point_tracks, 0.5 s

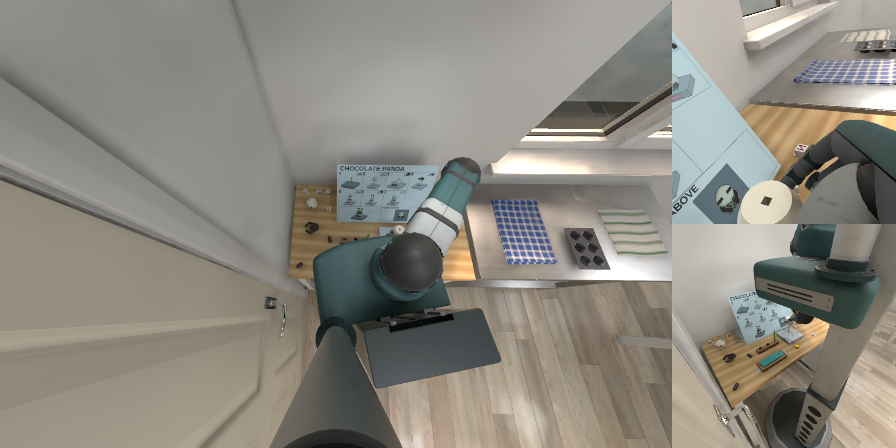R 273 34 961, -13 -45 88, 99 -6 12, 31, tips 15 15 124, 15 78 125, 6 45 63. Base. Camera 1035, 0 -36 -93
0: (410.5, 246.0, 0.855)
1: (392.8, 231.3, 0.958)
2: (404.2, 230.5, 0.964)
3: (0.015, 0.015, 0.124)
4: (0.015, 0.078, 0.125)
5: (0.006, 0.045, 0.063)
base: (0.000, 0.000, 0.000)

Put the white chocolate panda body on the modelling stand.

0: (410.0, 246.4, 0.861)
1: (394.1, 231.8, 0.966)
2: (402.2, 231.3, 0.970)
3: (0.016, 0.026, 0.123)
4: (0.016, 0.067, 0.124)
